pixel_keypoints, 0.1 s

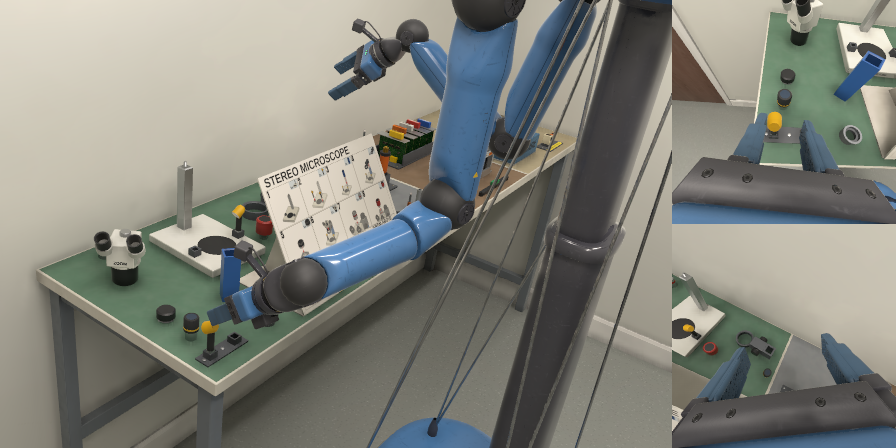R 6 -352 1755, -76 35 55, 14 -74 65, 94. L -197 158 1283, -65 30 70, 66 -23 72, 44. Base. Camera 857, 11 -88 -46

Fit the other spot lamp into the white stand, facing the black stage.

R540251500 L436625492406634490381655489 B500500500
